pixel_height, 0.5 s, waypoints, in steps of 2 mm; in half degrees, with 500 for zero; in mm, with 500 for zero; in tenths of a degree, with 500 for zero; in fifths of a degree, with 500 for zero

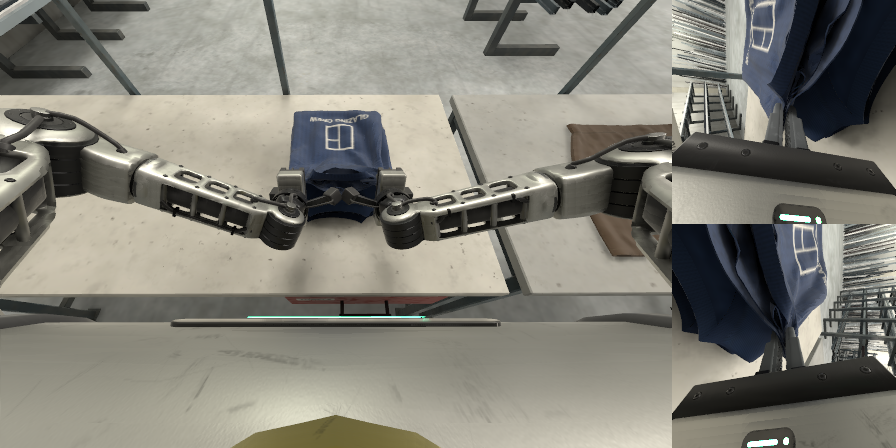R 107 429 346, 0 52 86, 0 -86 51, 7. L -86 428 346, 0 51 86, 0 86 -51, 5. Base. Head 0 62. Camera 1336, 0 88 47, 100 0 0

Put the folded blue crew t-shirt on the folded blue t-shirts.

R379187447501500500498 L300187447500500500495 B499500500 E499499
